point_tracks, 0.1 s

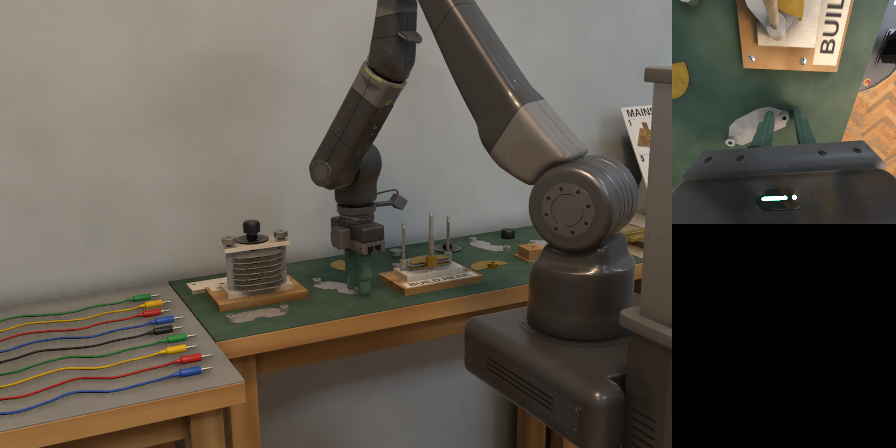R 41 111 1502, 4 97 25, 52 19 -83, 28. Base. Camera 494, -3 -97 -25
0: (355.7, 219.9, 1.473)
1: (350.6, 280.6, 1.522)
2: (365.0, 287.3, 1.482)
base: (0.000, 0.000, 0.000)

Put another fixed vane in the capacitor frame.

0: (355.9, 220.0, 1.472)
1: (354.8, 282.6, 1.510)
2: (360.8, 285.4, 1.494)
